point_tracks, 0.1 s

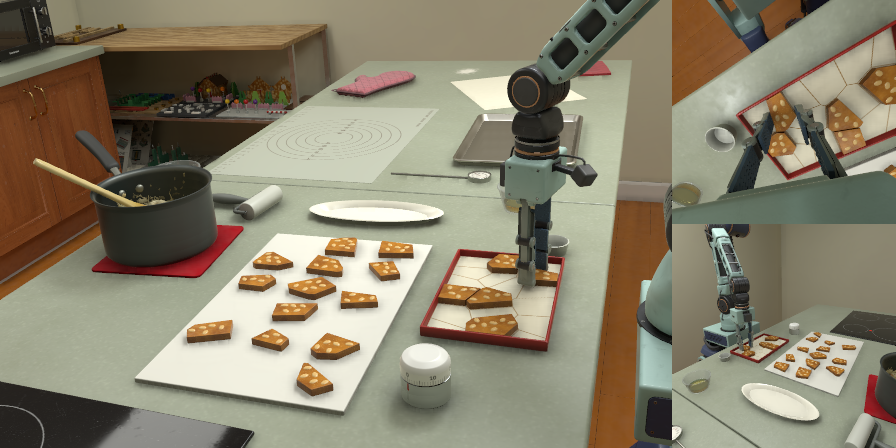R 306 64 1164, 8 92 39, -58 36 -73, 40. Base. Camera 574, -8 -92 -39
0: (534.5, 192.1, 1.118)
1: (539.7, 256.8, 1.186)
2: (524.9, 272.1, 1.142)
base: (0.000, 0.000, 0.000)

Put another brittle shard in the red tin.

0: (534.5, 192.0, 1.118)
1: (541.4, 254.9, 1.192)
2: (522.9, 274.0, 1.137)
